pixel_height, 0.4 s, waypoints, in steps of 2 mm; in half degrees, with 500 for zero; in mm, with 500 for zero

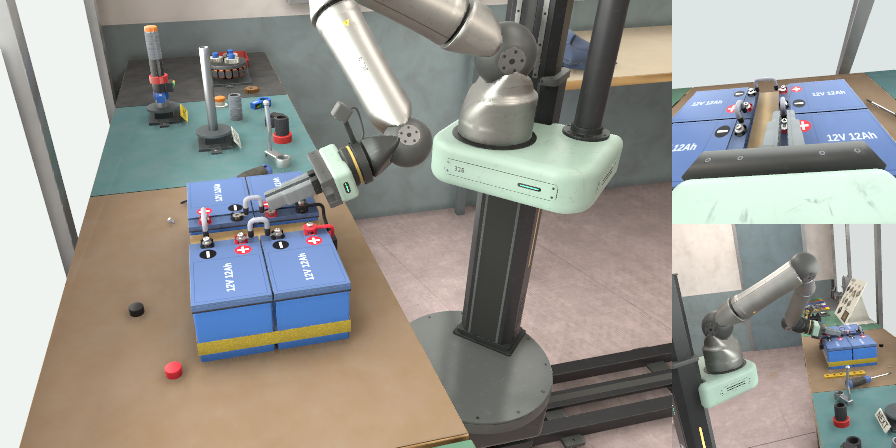R -98 415 801, -92 32 -22, -23 0 97, 8. Camera 1312, 0 50 87, 100 1 0

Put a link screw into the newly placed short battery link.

R274201445500500500497
